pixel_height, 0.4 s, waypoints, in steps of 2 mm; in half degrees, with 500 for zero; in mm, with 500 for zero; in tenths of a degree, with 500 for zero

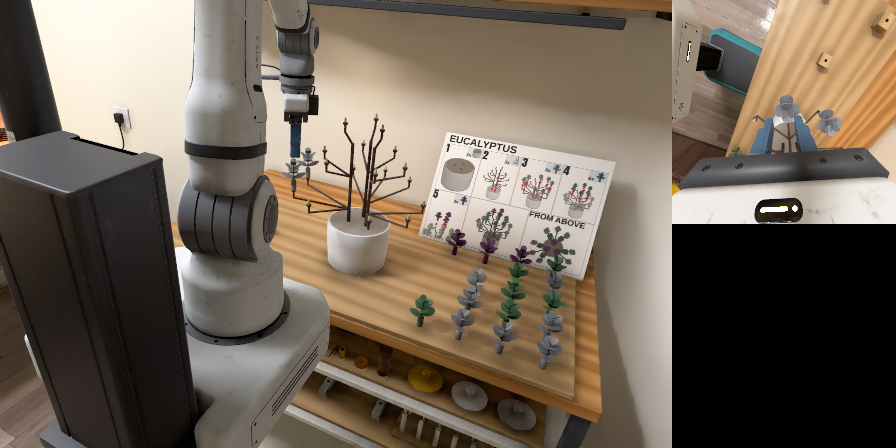R -70 318 916, -1 100 0, -7 0 100, 29. Base. Camera 1466, 3 48 88, 100 -5 0

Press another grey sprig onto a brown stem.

R326155582499483500500 B500500500
